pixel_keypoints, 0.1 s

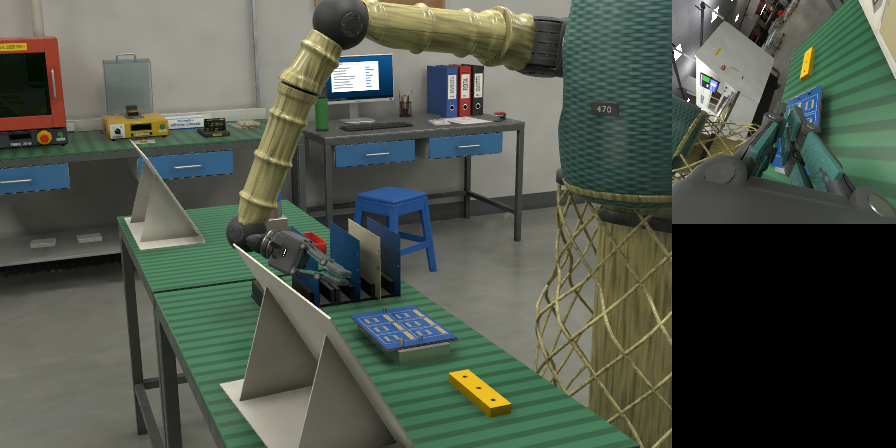R 5 105 1705, 85 38 -37, -38 92 8, 5. Base. Camera 1468, -2 -97 -25

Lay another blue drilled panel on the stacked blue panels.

R453502510502534511494554510 B500500500
